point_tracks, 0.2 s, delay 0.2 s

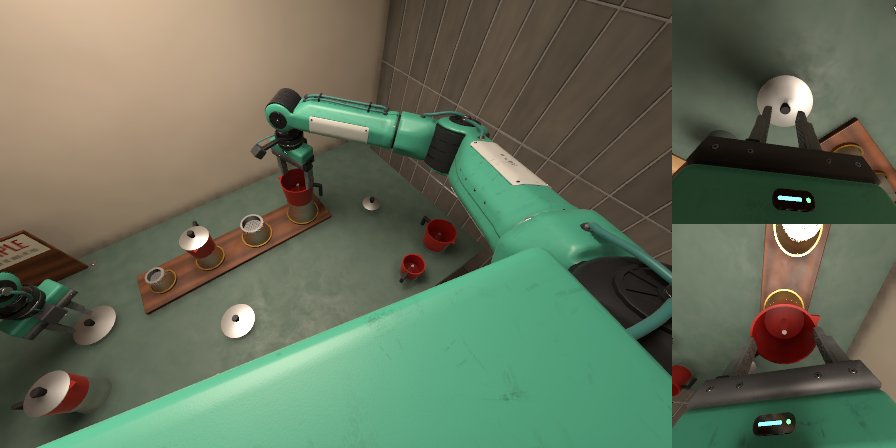R -115 -136 749, 0 57 82, -80 -49 34, 85. L -639 237 635, 0 56 83, 33 -78 53, 36. Base. Camera 719, 0 -57 -82
0: (289.7, 141.9, 0.650)
1: (309.4, 184.1, 0.731)
2: (282.3, 168.7, 0.766)
10: (28.0, 304.2, 0.536)
11: (85.5, 308.2, 0.650)
12: (65.8, 330.3, 0.620)
base: (0.000, 0.000, 0.000)

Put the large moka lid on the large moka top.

0: (290.1, 144.0, 0.656)
1: (309.6, 185.7, 0.736)
2: (282.7, 170.1, 0.772)
10: (32.2, 304.3, 0.543)
11: (88.4, 308.3, 0.656)
12: (69.0, 330.1, 0.627)
